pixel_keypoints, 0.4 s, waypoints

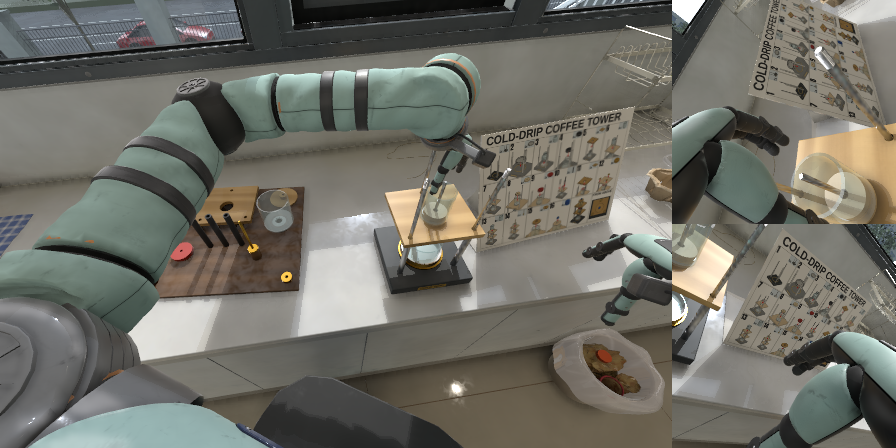R 354 78 344, 4 64 77, 38 -72 58, 81, tips 13 -10 103, 18 89 104, 3 90 105. L 204 -87 479, 4 64 77, -68 58 -44, 71, tips 13 2 105, 20 -81 106, 5 -81 105. Base. Head 22 45. Camera 1383, -4 -64 -77

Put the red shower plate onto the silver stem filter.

R851501500770639500754542500t500500500i500500500 L545333505516436526562415484t500500500i500499500m500499500 B500500500
